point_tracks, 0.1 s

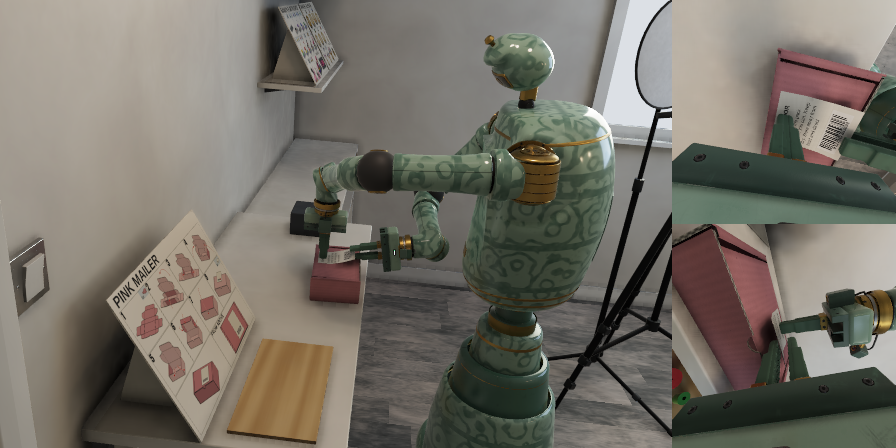R 50 76 1604, -99 9 6, -11 -93 -36, 12. L -34 79 1609, -8 93 37, 100 9 -1, 0. Base. Camera 1551, 7 -93 -37
0: (398.1, 247.3, 1.597)
1: (354.0, 256.8, 1.610)
2: (352.9, 245.9, 1.599)
10: (325.5, 210.8, 1.564)
11: (326.1, 252.6, 1.608)
12: (318.7, 252.0, 1.609)
base: (0.000, 0.000, 0.000)

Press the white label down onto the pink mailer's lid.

0: (404.3, 247.6, 1.598)
1: (360.2, 257.0, 1.611)
2: (359.1, 246.1, 1.599)
10: (325.4, 211.4, 1.565)
11: (326.2, 253.2, 1.609)
12: (318.8, 252.6, 1.609)
